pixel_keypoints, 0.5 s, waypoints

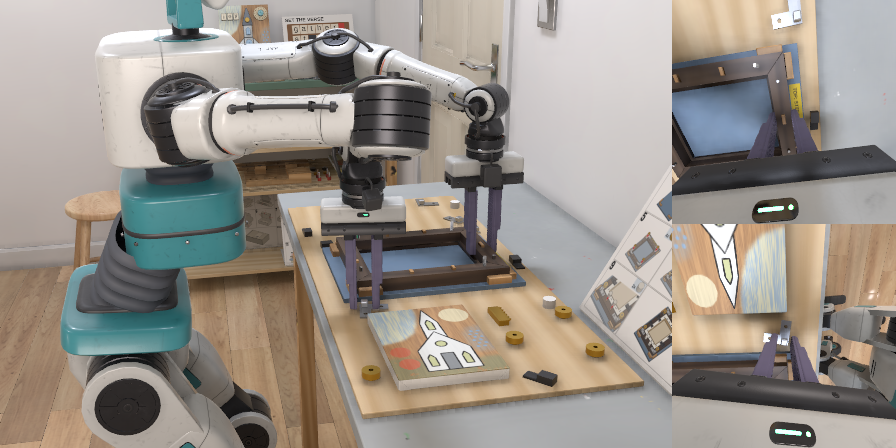R 46 121 1292, 3 94 33, -100 2 2, 24. L 261 39 1454, 3 94 33, 99 -8 15, 27. Base. Camera 1350, -3 -94 -33

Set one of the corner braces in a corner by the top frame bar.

R527509501542614501513614501 L646436500660529501628533499 B500500500
